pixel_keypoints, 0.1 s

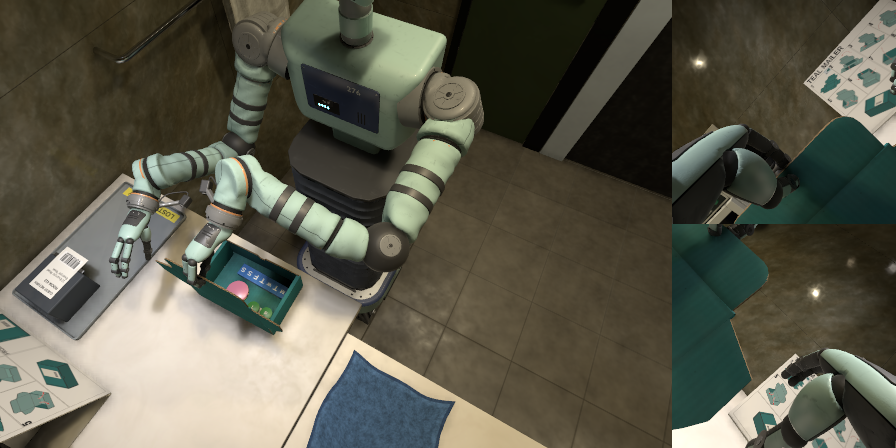R -430 86 837, -12 92 36, -18 34 -92, 72, tips 13 -3 105, 18 82 105, 4 82 106. L -253 98 733, -17 76 63, 43 -52 74, 0, tips 14 -36 102, 18 -46 104, 3 -47 104. Base. Camera 1757, -2 -49 -87

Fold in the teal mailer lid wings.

R297480500313546497287571504t500501500i500499500m500500500 L362505500t502482491i499514494m500506497 B500500500
